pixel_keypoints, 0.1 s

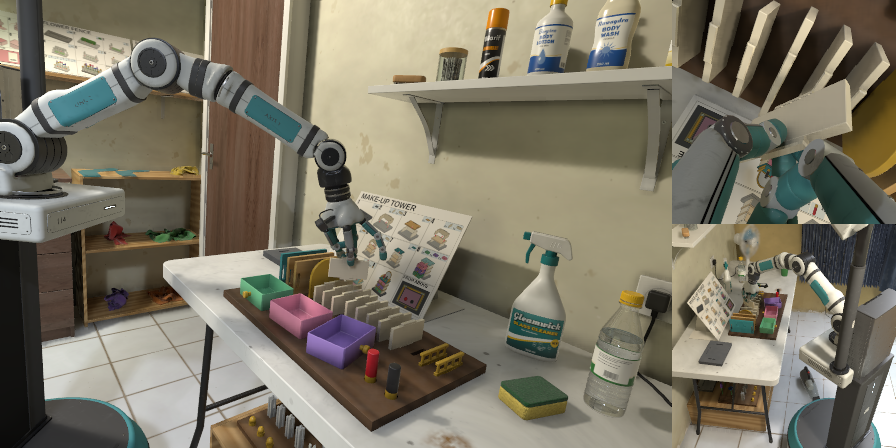R 33 84 944, 18 95 25, -16 -23 96, 8, tips 0 -11 147, -20 7 93, 7 10 148, -7 10 148, -76 -25 147. Base. Camera 1153, 10 -97 -20

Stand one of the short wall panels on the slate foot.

R504479499512552503511547496t500504498i500500501m498497498r502497498l500500500 B524526493
